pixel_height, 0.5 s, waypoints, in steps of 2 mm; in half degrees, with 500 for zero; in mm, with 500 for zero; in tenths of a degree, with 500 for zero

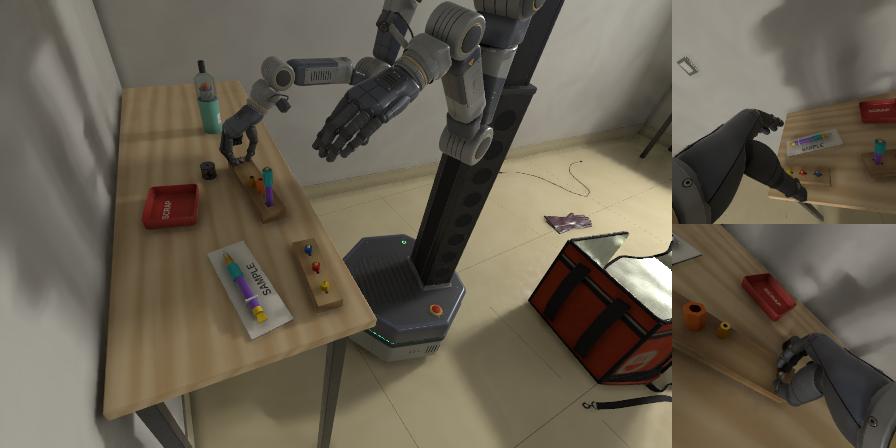R -219 501 815, -2 100 -1, -87 -2 -49, 17, tips 16 33 123, 23 65 125, 6 65 125, -10 40 64, -21 39 59. L 33 280 525, -35 94 0, 66 24 71, 96, tips 15 12 123, 21 -106 124, 4 -106 125, -13 -107 122, -28 -104 102. Base. Camera 1323, 5 66 75, 100 -7 0

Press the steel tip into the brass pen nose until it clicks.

R241158410500500500489t500505501i500491500m500492500r500500502l500500501 L343141522
